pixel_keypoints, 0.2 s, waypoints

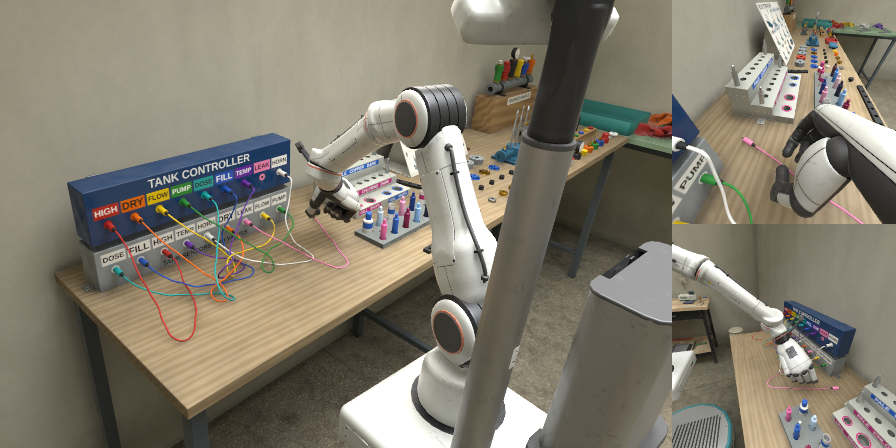R -45 -28 1510, -43 59 68, 76 -18 63, 5, tips 24 48 154, 25 87 157, 9 61 105, -14 57 94, -31 56 85. Base. Camera 746, 6 -88 -46

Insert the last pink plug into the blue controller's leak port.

R500446529483484533488482529t500501500i500500500m500500500r500500499l500500500 B500500500
